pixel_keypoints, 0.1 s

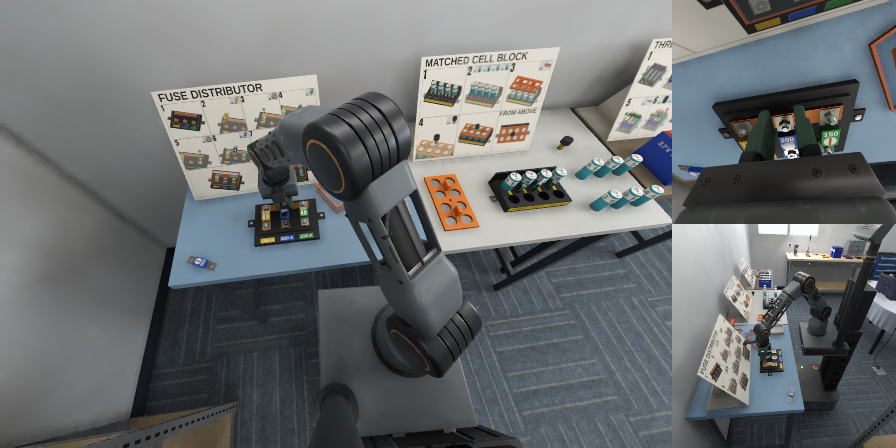R -151 -67 736, 1 50 86, 99 -12 6, 25. Base. Head -4 60. Camera 649, 0 -50 -87

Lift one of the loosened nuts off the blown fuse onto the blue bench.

R439423500444464501451464499 B500500500 E501500
